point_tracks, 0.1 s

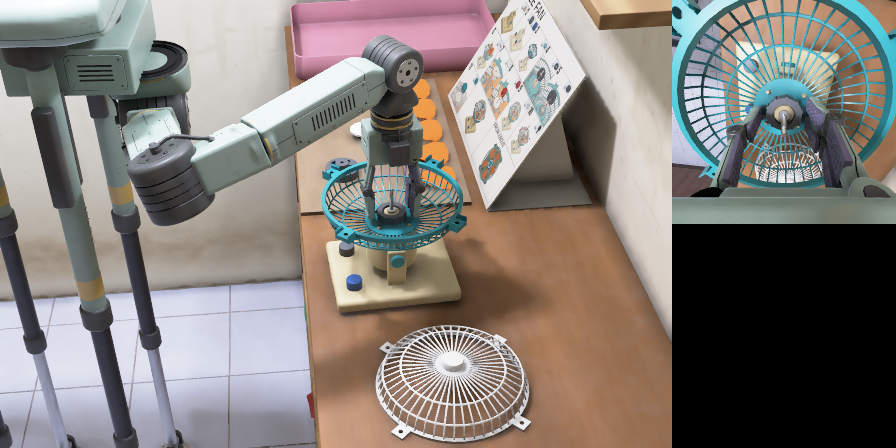R 87 -32 1621, 3 81 59, 97 -16 17, 56. Base. Camera 1084, -3 -81 -59
0: (390.8, 137.8, 1.550)
1: (367.2, 206.6, 1.615)
2: (413.5, 199.2, 1.628)
base: (0.000, 0.000, 0.000)

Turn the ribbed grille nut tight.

0: (390.7, 137.9, 1.551)
1: (372.6, 212.6, 1.602)
2: (407.7, 193.7, 1.641)
